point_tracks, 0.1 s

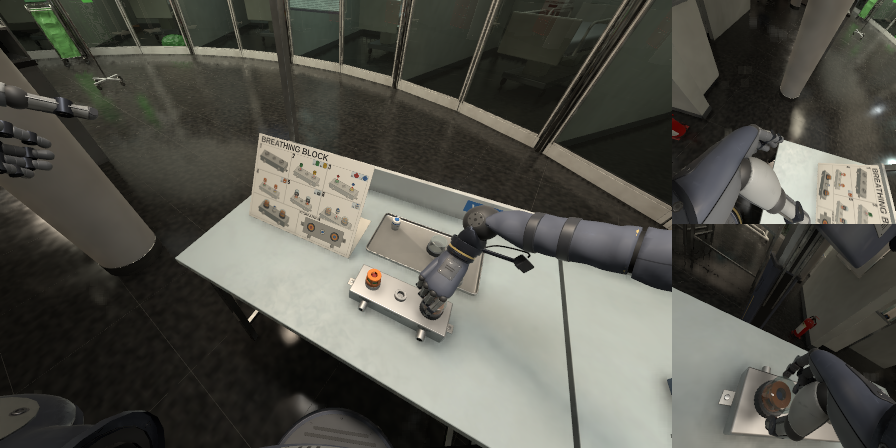R 242 192 599, 0 69 73, -72 50 -48, 39, tips 15 10 125, 15 84 126, 6 43 74, -10 40 66, -21 39 59. L -364 -124 323, 35 -4 94, 90 -25 -35, 96, tips 15 12 123, 21 -106 124, 4 -106 125, -13 -107 122, -28 -104 102. Base. Camera 660, 0 -68 -73
0: (451.1, 275.2, 0.512)
1: (440.3, 293.6, 0.613)
2: (427.6, 309.4, 0.585)
3: (0.015, 0.010, 0.125)
4: (0.015, 0.084, 0.126)
5: (0.006, 0.043, 0.074)
6: (-0.010, 0.040, 0.066)
7: (-0.021, 0.039, 0.059)
10: (-135.7, 85.5, 0.211)
11: (83.4, 111.4, 0.303)
12: (38.5, 145.4, 0.344)
13: (0.015, 0.012, 0.123)
14: (0.021, -0.106, 0.124)
15: (0.004, -0.106, 0.125)
16: (-0.013, -0.107, 0.122)
17: (-0.028, -0.104, 0.102)
base: (0.000, 0.000, 0.000)

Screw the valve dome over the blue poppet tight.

0: (450.9, 275.2, 0.512)
1: (439.8, 294.1, 0.613)
2: (428.0, 308.7, 0.587)
3: (0.016, 0.013, 0.124)
4: (0.015, 0.080, 0.126)
6: (-0.010, 0.041, 0.066)
10: (-135.5, 85.6, 0.211)
11: (83.4, 111.4, 0.303)
12: (38.5, 145.4, 0.344)
